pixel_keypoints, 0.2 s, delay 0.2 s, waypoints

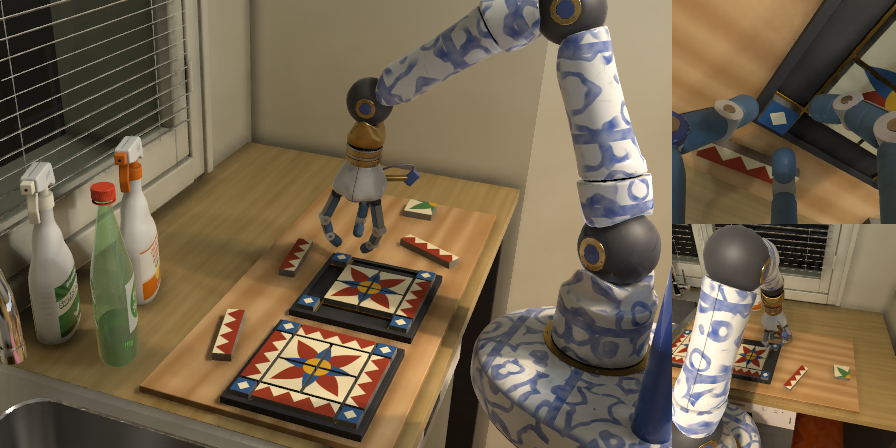R 31 24 1392, -9 86 50, -29 46 -84, 40, tips 0 -28 146, 24 14 146, -24 14 146. Base. Camera 725, 4 -89 -45

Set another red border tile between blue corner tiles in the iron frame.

R482416535481494532472516536t500500500i500500500m501499500 B501500500
